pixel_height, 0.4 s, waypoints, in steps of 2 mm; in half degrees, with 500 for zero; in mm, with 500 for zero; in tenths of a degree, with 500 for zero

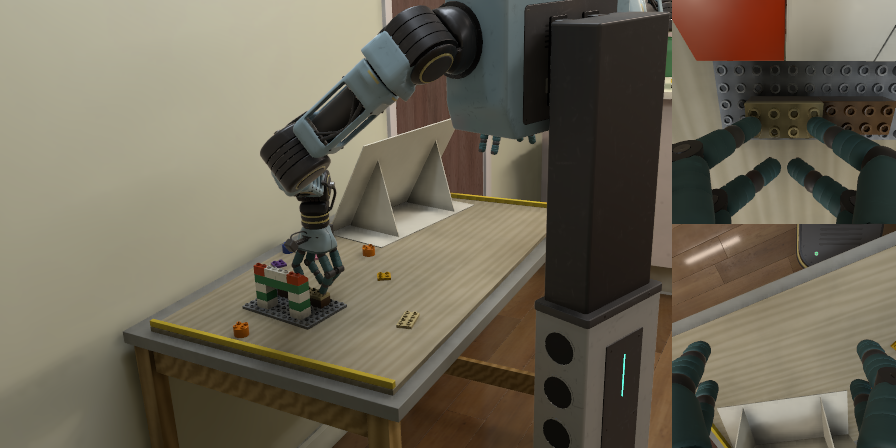R 375 417 1735, 0 100 0, -80 0 -60, 112, tips 19 -66 131, 19 66 131, -19 66 131, -19 -66 131. L -80 647 1507, -2 100 -1, -77 -1 64, 35, tips 19 25 130, 19 -26 130, -19 -10 127, -19 11 127. Base. Camera 1465, -2 32 95, 100 7 0

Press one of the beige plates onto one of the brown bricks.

R506141524500500500500 L319287403497500493485t500490499i500513498m500497501r500503501 B500500500
